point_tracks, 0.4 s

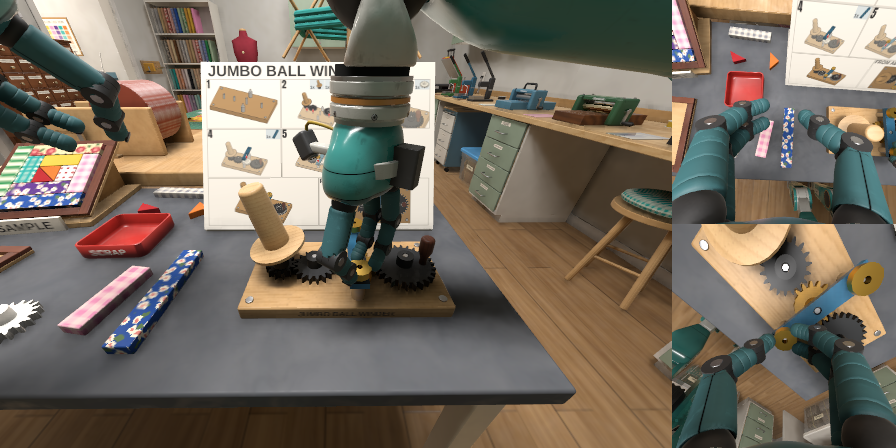R 25 43 267, 0 85 53, 60 -43 68, 16, tips 0 -18 145, 12 15 146, -12 16 146. L -245 -94 238, -1 37 93, 100 -2 1, 31, tips 0 24 145, 12 -24 147, -12 -24 147. Base. Head 0 32. Camera 251, 0 -85 -53
0: (365.1, 153.1, 0.202)
1: (348.4, 271.4, 0.254)
2: (366.3, 253.6, 0.279)
3: (0.000, -0.018, 0.145)
4: (0.012, 0.015, 0.146)
5: (-0.012, 0.016, 0.146)
10: (-131.8, -43.2, 0.127)
11: (112.0, 126.7, 0.238)
12: (59.2, 127.4, 0.238)
13: (0.000, 0.024, 0.145)
14: (0.012, -0.024, 0.147)
15: (-0.012, -0.024, 0.147)
base: (0.000, 0.000, 0.000)
head: (0.002, 0.562)

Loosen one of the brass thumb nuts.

0: (368.5, 153.4, 0.201)
1: (364.2, 269.6, 0.256)
2: (356.2, 257.0, 0.273)
3: (0.000, -0.005, 0.140)
4: (0.012, 0.006, 0.143)
5: (-0.012, 0.005, 0.143)
10: (-131.8, -43.1, 0.127)
11: (112.2, 126.8, 0.238)
12: (59.1, 127.4, 0.238)
13: (0.000, 0.025, 0.146)
